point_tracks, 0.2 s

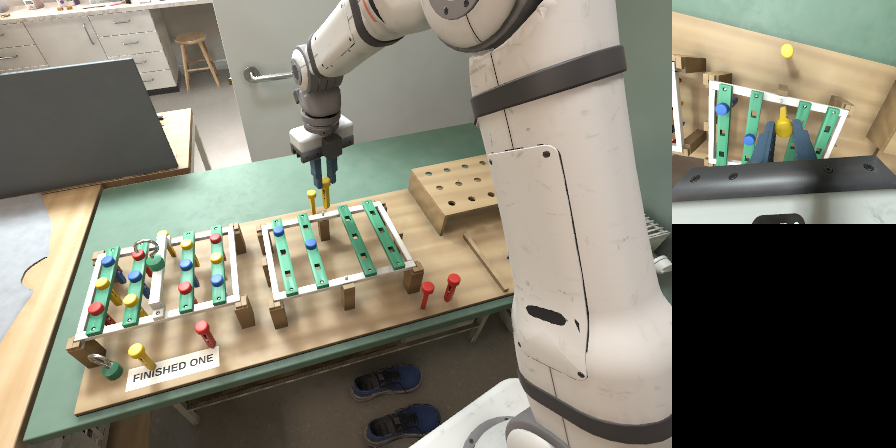R -23 -91 713, 3 71 71, 84 -40 37, 21. Base. Camera 632, -3 -71 -70
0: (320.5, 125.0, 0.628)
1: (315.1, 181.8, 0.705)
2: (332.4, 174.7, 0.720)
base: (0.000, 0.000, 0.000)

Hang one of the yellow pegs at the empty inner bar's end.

0: (338.9, 129.9, 0.620)
1: (331.9, 184.6, 0.702)
2: (349.4, 181.7, 0.707)
